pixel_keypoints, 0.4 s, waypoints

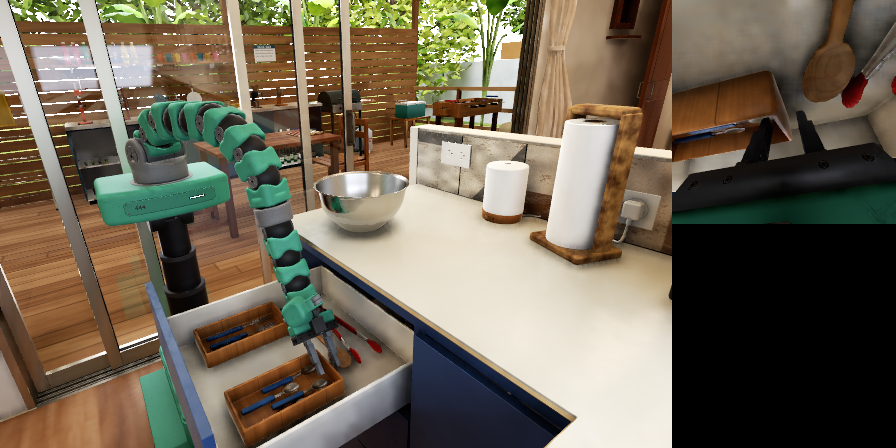R -19 341 915, 39 89 -23, 84 -23 49, 35. Camera 689, -5 -93 -37

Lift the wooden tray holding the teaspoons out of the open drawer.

R473639500487711509494706490
